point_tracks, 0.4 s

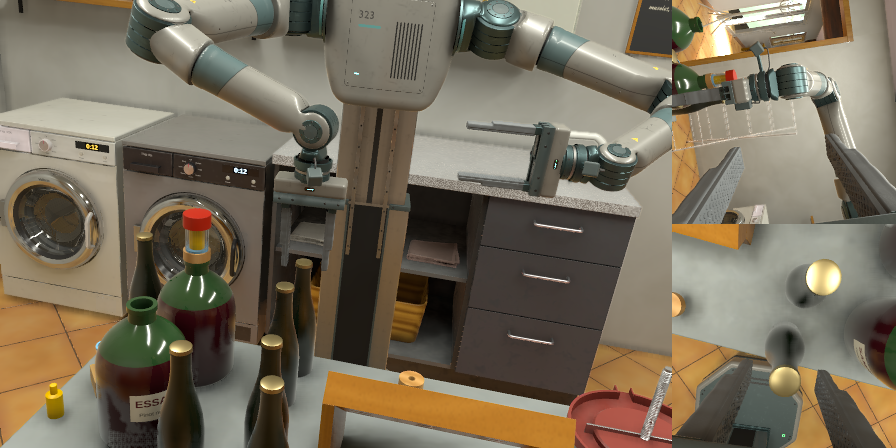R -59 70 1150, -9 92 37, -99 -12 4, 65. L 244 -133 1107, -99 -12 4, 9 -93 -37, 85. Base. Camera 744, 9 -92 -37
0: (308.9, 200.5, 1.106)
1: (326.2, 262.2, 1.149)
2: (282.0, 256.9, 1.152)
10: (533.9, 157.8, 1.101)
11: (473.0, 122.3, 1.087)
12: (463.1, 177.7, 1.126)
base: (0.000, 0.000, 0.000)

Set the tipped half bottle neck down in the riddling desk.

0: (306.9, 217.3, 1.119)
1: (324.1, 277.7, 1.162)
2: (280.4, 272.5, 1.165)
10: (533.7, 158.1, 1.102)
11: (472.8, 122.6, 1.088)
12: (462.9, 178.0, 1.126)
